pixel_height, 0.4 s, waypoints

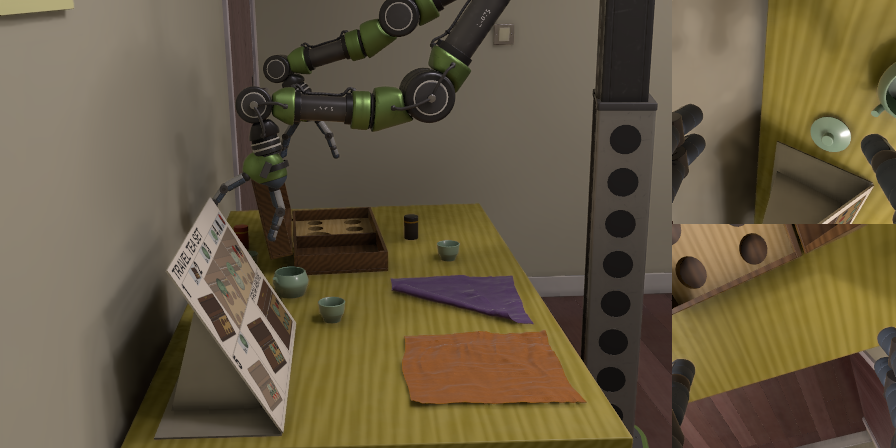R -87 432 2213, 0 100 0, -97 0 24, 126, tips 0 -75 146, 12 74 147, -12 74 147. L -202 453 1625, -43 89 -15, 90 44 3, 114, tips 0 66 146, 12 -65 147, -12 -65 147. Base. Camera 619, -1 27 96, 100 3 0

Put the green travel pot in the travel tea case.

R308152188500500500500 L260230146516408488484t500487501i500510501m500510501
